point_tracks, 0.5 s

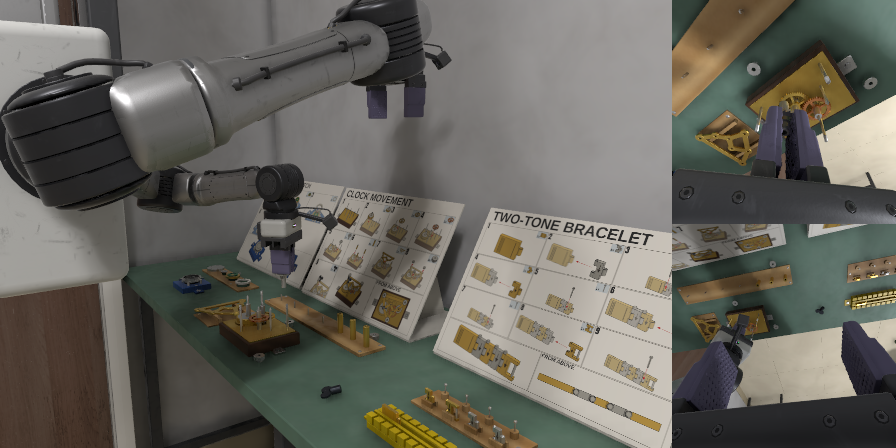R 108 -207 1000, 2 98 17, 54 14 -83, 94. L -108 87 1113, 2 98 18, -29 18 -94, 8. Base. Camera 424, -2 -98 -17
0: (394.1, 42.3, 0.979)
1: (375.2, 111.4, 1.047)
2: (414.6, 109.3, 0.953)
10: (280.0, 207.7, 1.092)
11: (279.6, 267.5, 1.100)
12: (284.8, 264.0, 1.127)
base: (0.000, 0.000, 0.000)

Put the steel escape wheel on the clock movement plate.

0: (394.1, 42.3, 0.979)
1: (375.2, 111.5, 1.047)
2: (414.6, 109.4, 0.953)
10: (266.3, 221.9, 1.046)
11: (266.5, 283.7, 1.058)
12: (270.7, 280.8, 1.077)
